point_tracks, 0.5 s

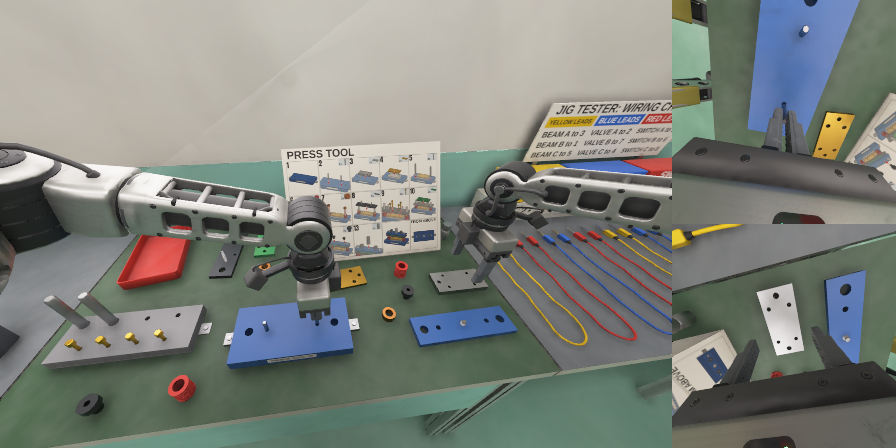R 301 90 529, 0 78 63, 13 62 -77, 74. L -38 164 437, 0 78 62, -12 -62 78, 6. Base. Camera 476, 0 -78 -62
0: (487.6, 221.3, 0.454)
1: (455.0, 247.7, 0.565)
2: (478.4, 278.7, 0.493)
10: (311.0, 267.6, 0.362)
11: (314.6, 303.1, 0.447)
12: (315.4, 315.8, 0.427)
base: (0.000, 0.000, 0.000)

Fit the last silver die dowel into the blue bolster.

0: (487.6, 221.3, 0.454)
1: (455.0, 247.8, 0.565)
2: (478.3, 278.7, 0.493)
10: (312.1, 278.9, 0.380)
11: (315.5, 312.4, 0.463)
12: (316.0, 321.9, 0.447)
